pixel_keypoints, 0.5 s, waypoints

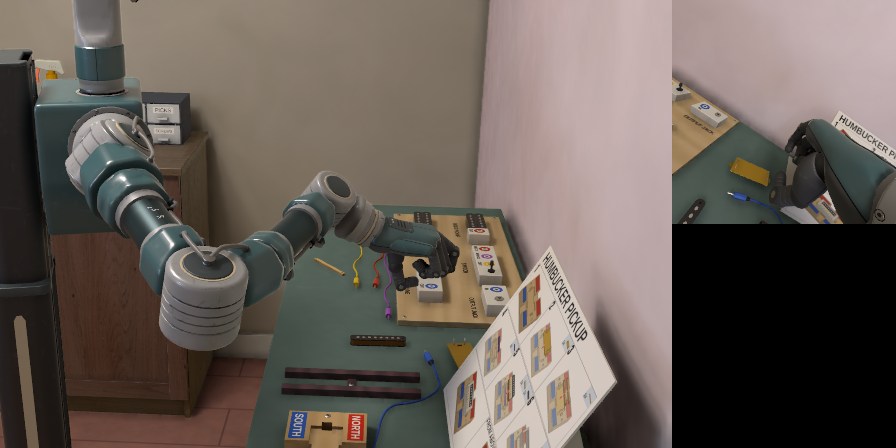R 147 92 1426, 34 84 42, 94 -32 -10, 18, tips 17 24 107, 17 69 108, 6 43 74, -10 40 66, -21 39 59. Base. Camera 713, 2 -94 -34

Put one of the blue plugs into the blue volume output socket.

R583578500578659519598651523t500503500i500497500m500500500r500499501l500500500 B500500500
